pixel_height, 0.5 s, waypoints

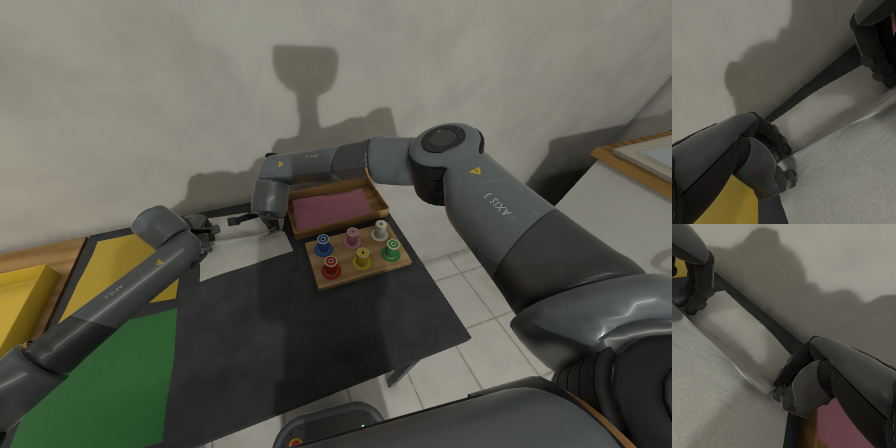R -187 546 479, 0 100 0, -31 0 95, 0, tips 18 38 122, 24 50 123, 6 43 122, -14 43 56. L -363 553 423, -1 100 2, 31 2 -95, 22, tips 17 -29 122, 25 -68 124, 6 -68 124, -13 -41 62. Base. Head -12 48. Camera 553, 0 74 67, 100 0 0

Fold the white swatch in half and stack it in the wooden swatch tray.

R272226007t503526487i499488494m500490493r500500500 L208243000500500500478t503472489i499518495m500517494r500500498 B500500500 E500500
